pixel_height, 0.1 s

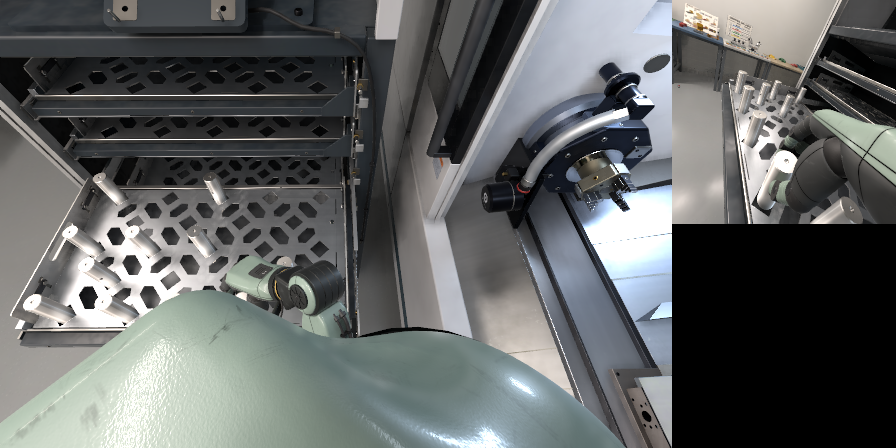R -198 662 223, -27 96 -9, -77 -16 62, 30, tips 19 32 148, 31 81 149, 8 81 150, -13 52 68. Base. Head 45 57. Camera 811, 0 84 54, 100 0 0

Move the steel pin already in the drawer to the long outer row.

R244304150500500500485t503523493i498489497m500490496r500500500 B500500500
